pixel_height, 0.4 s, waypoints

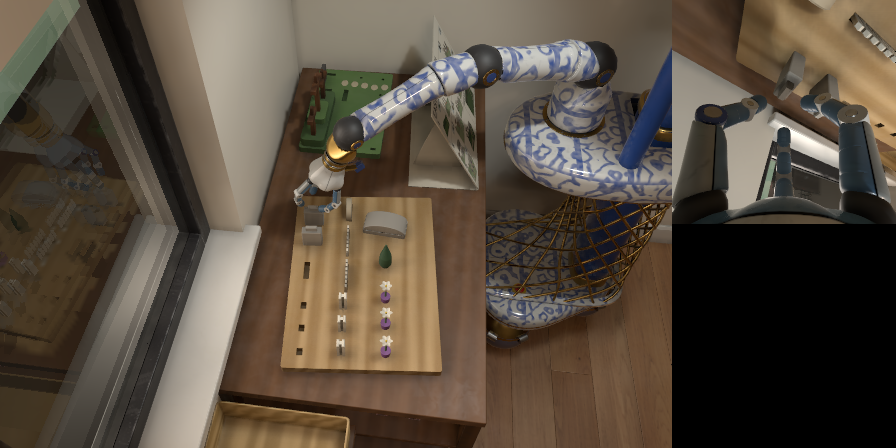R -100 1175 975, -38 92 2, -5 1 -100, 45, tips 0 -31 147, 26 15 146, -26 15 147. Base. Camera 1299, -3 79 61, 100 4 0

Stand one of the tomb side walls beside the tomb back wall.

R313213065499500498501i500500500m501501500
